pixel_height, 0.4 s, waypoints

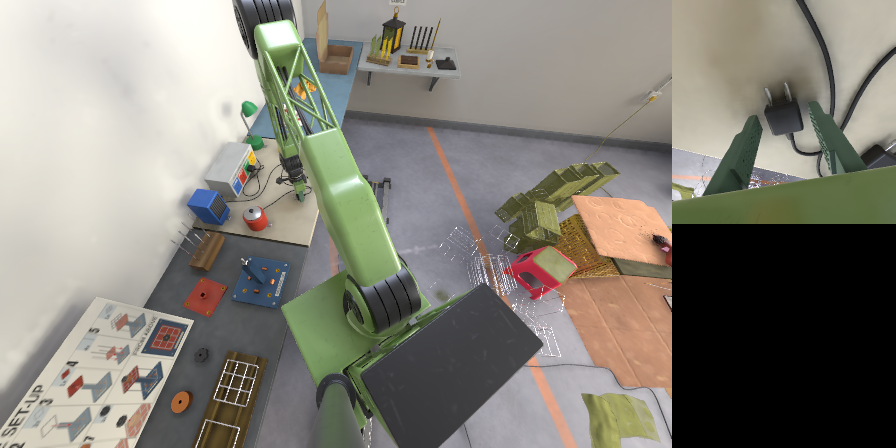R -185 908 724, 0 100 0, -41 0 91, 56. Base. Camera 922, 0 85 52, 100 0 0

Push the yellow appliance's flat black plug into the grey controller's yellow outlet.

R300196006500502500500 B500500501
